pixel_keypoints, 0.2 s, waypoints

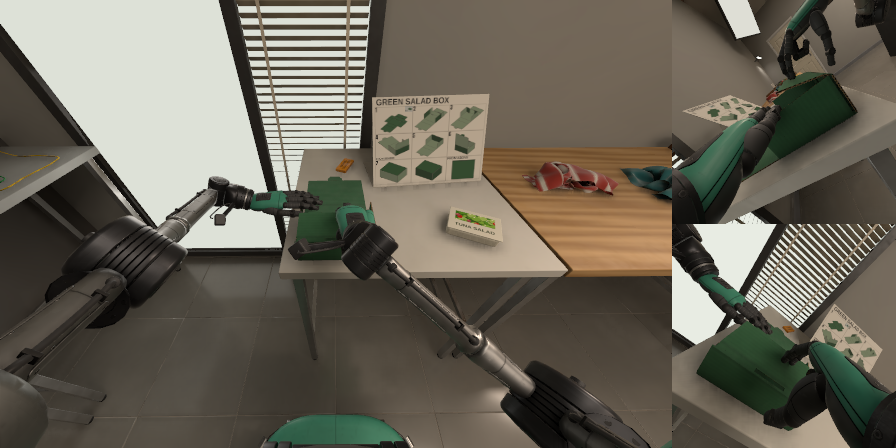R 19 31 533, -3 44 90, -7 -90 44, 80, tips 15 2 125, 23 94 126, 6 99 125, -10 40 66, -21 39 59. L -128 -1 678, 49 60 63, -87 40 29, 28, tips 50 -106 74, 27 -143 97, 4 -153 102, -18 -145 98, -40 -123 85. Base. Head 0 39. Camera 1340, 0 -72 -69

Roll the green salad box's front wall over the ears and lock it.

R507481558506542550504495538t500506500i500494500m500487501r500500500l500500500 L430461506449507507465495504t500505508i499500500m500500500r500501500l500500500 B500500500
